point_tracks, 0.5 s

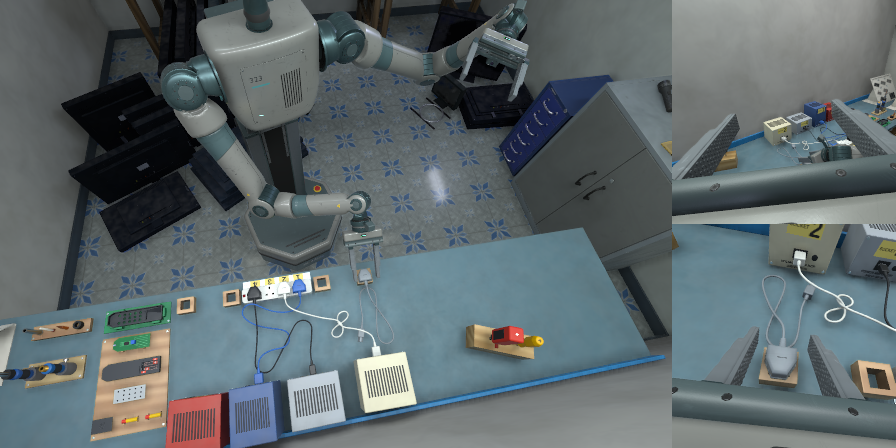R 106 179 1105, 12 97 23, -98 15 -10, 68. L 405 -370 844, -40 86 -33, -91 -41 4, 128. Base. Camera 1150, 3 -42 -91
0: (362.0, 241.7, 1.078)
1: (377.8, 272.5, 1.110)
2: (353.1, 276.6, 1.101)
10: (498.1, 52.8, 0.883)
11: (461.7, 72.5, 0.846)
12: (513.4, 94.7, 0.841)
base: (0.000, 0.000, 0.000)

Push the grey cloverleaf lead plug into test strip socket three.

0: (361.3, 243.6, 1.096)
1: (376.9, 273.9, 1.127)
2: (352.6, 278.0, 1.119)
10: (498.1, 52.8, 0.883)
11: (461.7, 72.5, 0.846)
12: (513.5, 94.7, 0.841)
